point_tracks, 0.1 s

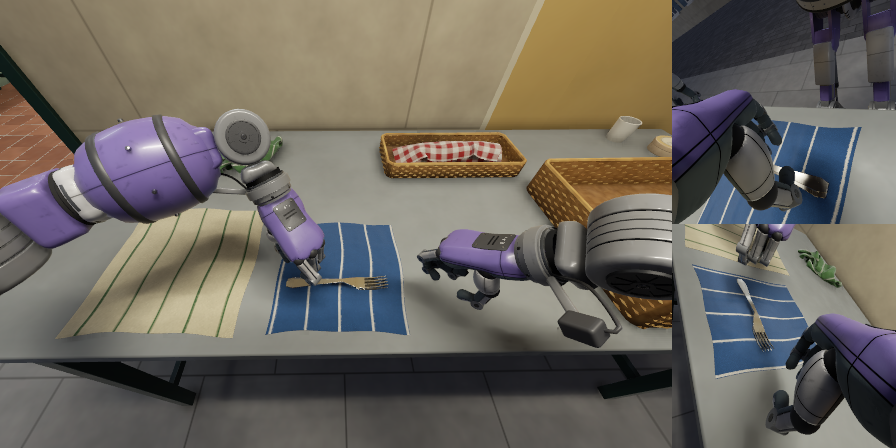R 175 101 407, 0 66 75, -71 -53 46, 17, tips 17 24 107, 17 70 108, 6 43 74, -10 40 66. L -67 77 443, -2 63 77, -70 -56 45, 17, tips 17 -25 107, 17 -70 108, 7 -44 74, -10 -40 66. Base. Head 0 49. Camera 460, 0 -66 -75
0: (477.2, 240.6, 0.317)
1: (456.8, 294.3, 0.398)
2: (435.5, 279.3, 0.416)
3: (0.017, 0.024, 0.107)
4: (0.017, 0.070, 0.108)
5: (0.006, 0.043, 0.074)
6: (-0.010, 0.040, 0.066)
10: (287.4, 223.9, 0.350)
11: (289.6, 261.1, 0.451)
12: (303.2, 274.9, 0.434)
13: (0.017, -0.025, 0.107)
14: (0.017, -0.070, 0.108)
15: (0.007, -0.044, 0.074)
16: (-0.010, -0.040, 0.066)
base: (0.000, 0.000, 0.000)
head: (0.001, 0.850)

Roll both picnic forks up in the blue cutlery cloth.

0: (477.2, 240.7, 0.317)
1: (456.9, 294.4, 0.398)
2: (435.4, 279.3, 0.416)
3: (0.017, 0.024, 0.106)
10: (273.9, 221.9, 0.347)
11: (278.2, 262.4, 0.445)
12: (294.3, 273.7, 0.431)
13: (0.017, -0.024, 0.107)
14: (0.017, -0.070, 0.107)
